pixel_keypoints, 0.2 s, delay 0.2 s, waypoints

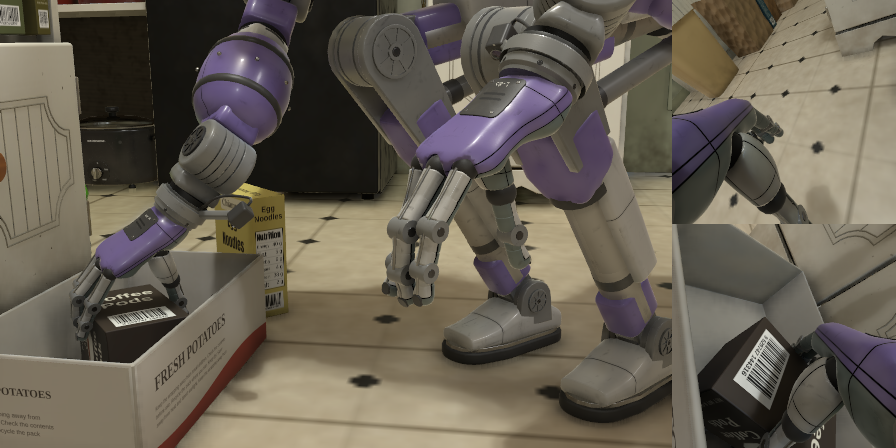R -244 115 947, -12 89 44, -87 13 -48, 96, tips 15 -13 122, 21 108 123, 4 102 126, -12 102 122. L 91 31 569, 2 97 22, 82 -14 55, 96, tips 15 12 123, 21 -106 124, 4 -106 125, -13 -107 122. Camera 413, -2 -97 -22

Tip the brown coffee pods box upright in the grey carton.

R286510492341634479250645517t499520504i500488504m500493501r500497501 L627313499680543499562584499
